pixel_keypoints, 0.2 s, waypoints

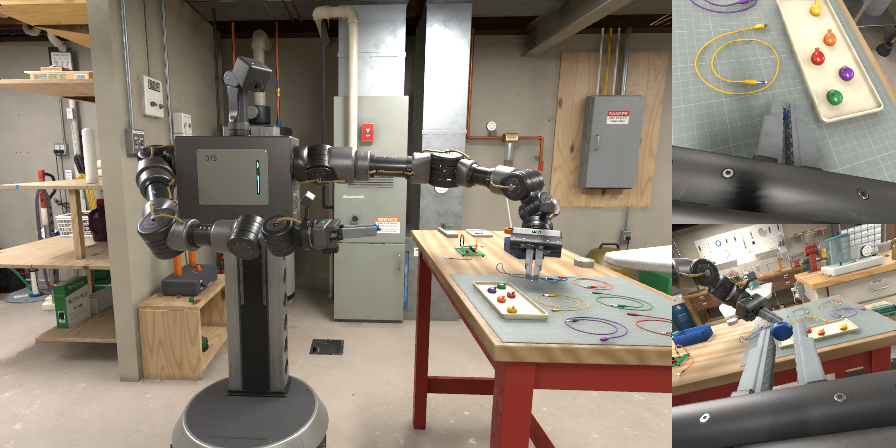R 78 14 909, 99 -6 -14, -13 16 -98, 19. L 444 111 929, -37 71 -61, -89 -8 45, 5. Camera 1144, 0 -99 -16

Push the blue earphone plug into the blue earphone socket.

R481514502534508492534510512 L693509499685566499693568503
